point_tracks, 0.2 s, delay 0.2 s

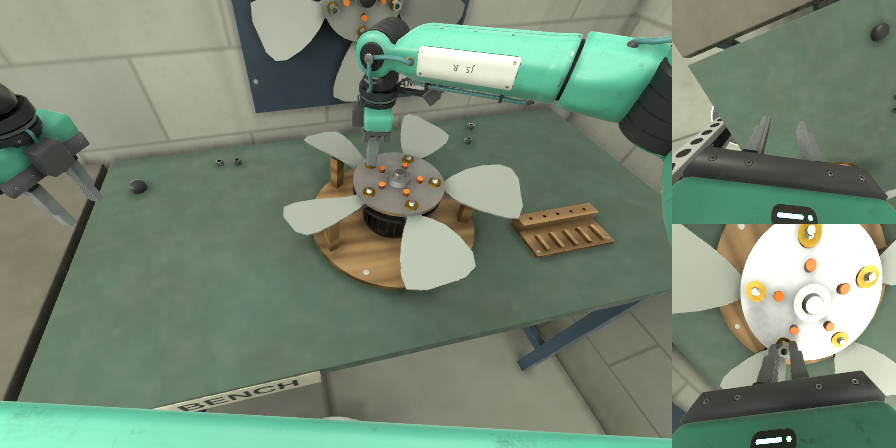R 74 -141 640, -1 64 77, -4 76 -64, 16. L -375 -27 449, 0 64 77, 30 -73 61, 40. Base. Head 3 50. Camera 533, 0 -64 -77
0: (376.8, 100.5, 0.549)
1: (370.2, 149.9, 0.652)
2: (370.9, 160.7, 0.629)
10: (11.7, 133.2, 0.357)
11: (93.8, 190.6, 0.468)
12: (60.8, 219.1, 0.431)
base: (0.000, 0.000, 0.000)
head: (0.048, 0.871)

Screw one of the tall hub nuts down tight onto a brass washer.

0: (376.8, 99.8, 0.548)
1: (370.1, 147.2, 0.656)
2: (371.0, 162.5, 0.623)
10: (11.6, 133.2, 0.357)
11: (93.8, 190.6, 0.467)
12: (60.9, 219.1, 0.431)
head: (0.045, 0.872)
